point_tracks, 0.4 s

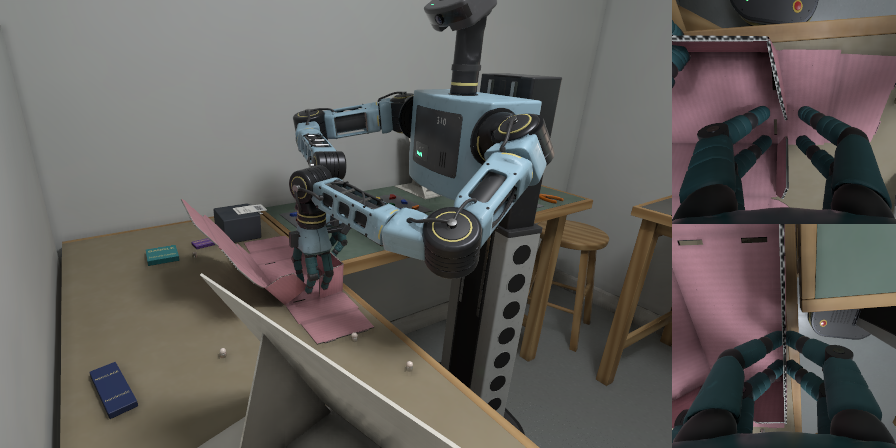R -27 74 1067, -5 94 35, 90 -11 42, 0, tips 19 -5 129, 19 7 130, -19 7 130, -19 -5 130. L -51 125 950, -1 93 37, 44 34 -83, 28, tips 19 22 131, 19 -22 131, -19 -22 131, -19 22 131. Base. Camera 521, 1 -93 -37
0: (326.1, 206.6, 1.025)
1: (320.4, 253.5, 1.063)
2: (327.8, 252.3, 1.071)
3: (0.019, -0.005, 0.129)
4: (0.019, 0.007, 0.130)
5: (-0.019, 0.007, 0.130)
6: (-0.019, -0.005, 0.130)
10: (310.9, 229.4, 0.905)
11: (315.9, 285.0, 0.930)
12: (307.3, 275.2, 0.970)
13: (0.019, 0.022, 0.131)
14: (0.019, -0.022, 0.131)
15: (-0.019, -0.022, 0.131)
16: (-0.019, 0.022, 0.131)
base: (0.000, 0.000, 0.000)

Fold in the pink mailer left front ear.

0: (325.9, 210.1, 1.027)
1: (320.2, 256.6, 1.065)
2: (327.5, 255.5, 1.074)
3: (0.019, 0.017, 0.115)
4: (0.019, -0.028, 0.103)
5: (-0.019, -0.028, 0.104)
6: (-0.019, 0.031, 0.101)
10: (310.4, 229.8, 0.905)
11: (314.4, 284.0, 0.935)
12: (308.1, 276.8, 0.964)
13: (0.019, 0.016, 0.131)
14: (0.019, -0.015, 0.131)
15: (-0.019, -0.014, 0.131)
16: (-0.019, 0.014, 0.131)
